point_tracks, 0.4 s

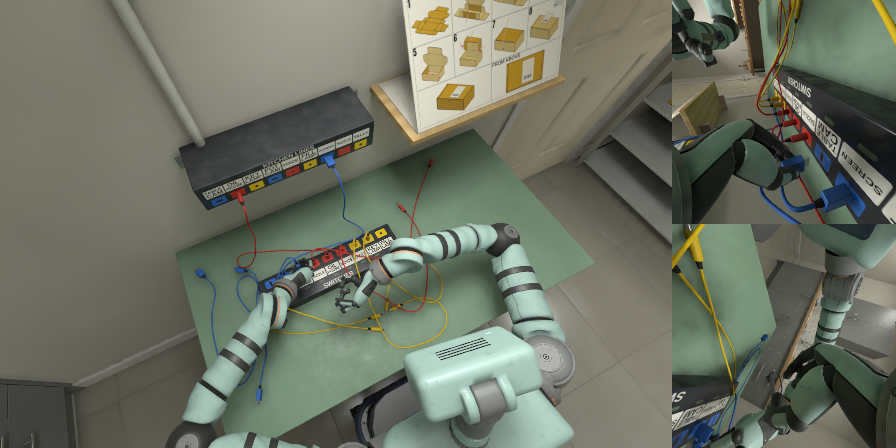R 2 173 854, -82 5 57, -25 86 -45, 13, tips 14 21 91, 14 57 92, 5 36 62. L -107 121 962, -27 -28 92, -89 43 -13, 7, tips 12 -30 104, 16 -49 105, 3 -49 104. Base. Camera 1806, -3 -47 -88
0: (378.1, 294.7, 0.786)
1: (337.3, 285.4, 0.862)
2: (334.0, 297.8, 0.847)
3: (0.014, 0.021, 0.091)
4: (0.014, 0.057, 0.092)
5: (0.005, 0.036, 0.062)
10: (305.2, 284.4, 0.851)
11: (293.1, 267.5, 0.960)
12: (301.6, 263.3, 0.964)
13: (0.012, -0.030, 0.104)
14: (0.016, -0.049, 0.105)
15: (0.003, -0.049, 0.104)
base: (0.000, 0.000, 0.000)

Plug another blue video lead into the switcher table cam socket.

0: (378.1, 294.7, 0.787)
1: (337.3, 285.3, 0.862)
2: (334.0, 297.8, 0.847)
3: (0.014, 0.022, 0.091)
4: (0.014, 0.058, 0.092)
5: (0.005, 0.037, 0.062)
10: (307.2, 286.0, 0.863)
11: (295.0, 268.3, 0.971)
12: (301.5, 265.5, 0.974)
13: (0.015, -0.060, 0.088)
14: (0.016, -0.027, 0.094)
15: (0.004, -0.040, 0.100)
